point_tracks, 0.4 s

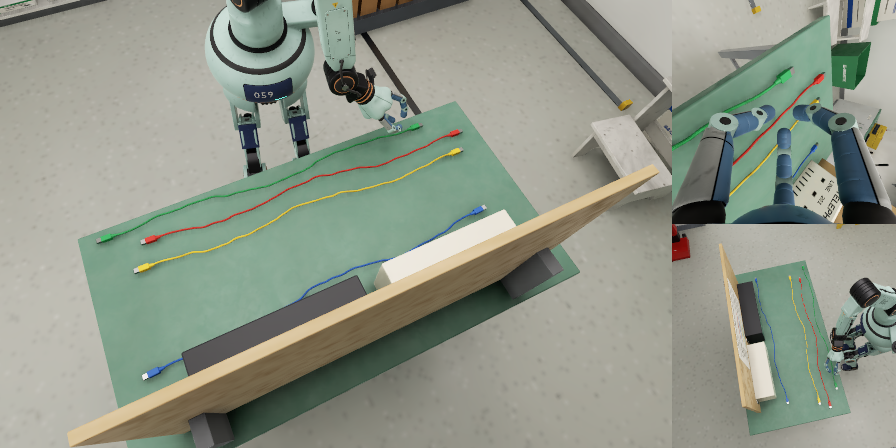R 171 -291 1173, 64 25 73, 69 23 -68, 25, tips 0 -20 147, 18 10 146, -18 11 146. Base. Camera 1018, 4 -42 -91
0: (371.6, 98.9, 1.085)
1: (389.9, 118.4, 1.188)
2: (402.6, 119.4, 1.158)
3: (0.000, -0.020, 0.147)
4: (0.018, 0.010, 0.146)
5: (-0.018, 0.011, 0.146)
base: (0.000, 0.000, 0.000)

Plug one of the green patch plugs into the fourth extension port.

0: (369.8, 111.4, 1.109)
1: (393.2, 119.1, 1.205)
2: (404.6, 122.3, 1.174)
4: (0.017, 0.010, 0.147)
5: (-0.017, 0.011, 0.147)
